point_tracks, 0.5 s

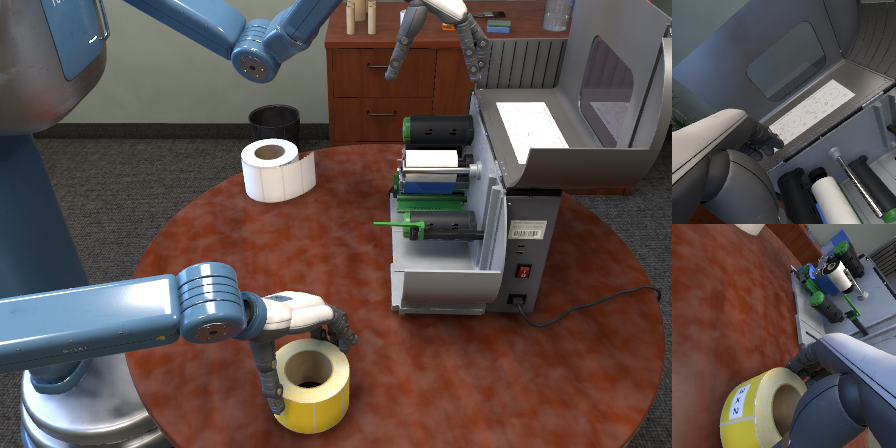R -55 239 929, 24 84 48, 51 -53 68, 122, tips 23 -3 178, 30 140 179, 5 140 178, -18 136 173, -39 138 151. L 191 -298 1114, 3 80 60, -100 -1 6, 136, tips 21 15 175, 30 -148 177, 6 -149 178, -18 -150 173, -40 -147 146. Camera 822, -3 -80 -60
0: (280.4, 312.7, 0.871)
1: (276.0, 401.2, 0.881)
2: (324.3, 340.1, 0.977)
3: (0.023, -0.003, 0.178)
4: (0.030, 0.140, 0.179)
5: (0.005, 0.140, 0.178)
6: (-0.018, 0.136, 0.173)
7: (-0.039, 0.138, 0.151)
10: (437.4, 8.5, 1.041)
11: (392.4, 71.3, 1.119)
12: (472.7, 71.1, 1.108)
13: (0.021, 0.015, 0.175)
14: (0.030, -0.148, 0.177)
15: (0.006, -0.149, 0.178)
16: (-0.018, -0.150, 0.173)
17: (-0.040, -0.147, 0.146)

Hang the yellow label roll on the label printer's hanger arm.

0: (281.3, 273.7, 0.890)
1: (287.7, 361.5, 0.877)
2: (313.7, 315.8, 0.987)
3: (0.020, 0.036, 0.179)
4: (0.029, 0.120, 0.182)
5: (0.006, 0.125, 0.178)
6: (-0.017, 0.132, 0.173)
10: (437.2, 8.4, 1.042)
11: (392.3, 71.2, 1.119)
12: (472.7, 70.9, 1.109)
